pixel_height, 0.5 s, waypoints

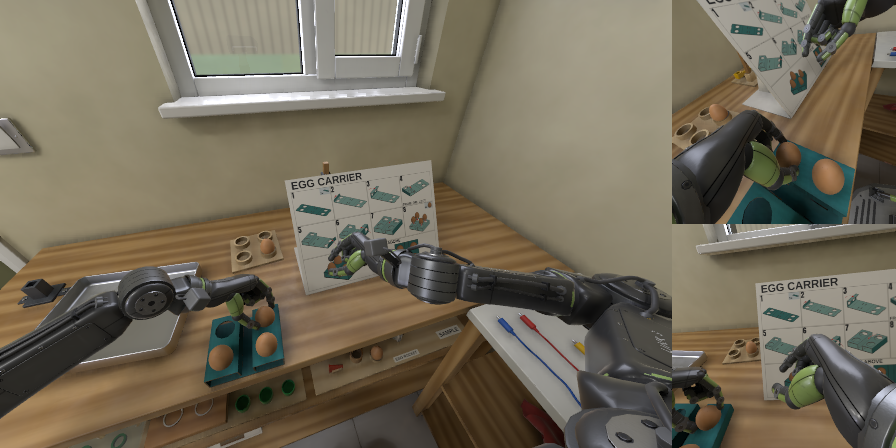R -6 376 346, -71 69 12, -2 -19 98, 9, tips 15 29 124, 15 64 125, 6 43 74, -10 41 66, -21 39 60. L -162 469 284, 41 90 -14, -43 6 -90, 23, tips 16 -20 124, 15 -71 125, 7 -45 62, -10 -42 56, -22 -41 51. Base. Camera 519, 0 61 79, 100 0 0

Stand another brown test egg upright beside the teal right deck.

R332263143500500500501t499499501i500500499m500500500r500500500l500500500 L262312051500500500504t500503500i500496500m500500500r500500500l501501501
